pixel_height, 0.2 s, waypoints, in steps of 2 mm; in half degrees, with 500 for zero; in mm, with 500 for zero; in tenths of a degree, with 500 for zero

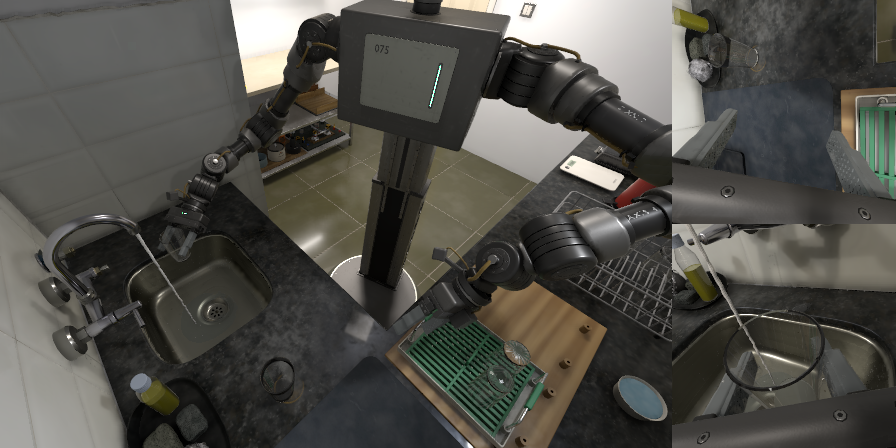R -455 694 562, -27 39 -88, -96 -1 29, 59. L 175 571 274, -59 80 -14, 74 60 29, 90. Base. Camera 1637, 2 72 70, 100 -3 0

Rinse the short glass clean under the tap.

R172265471499481499490 L379317527505496531500 B500500500
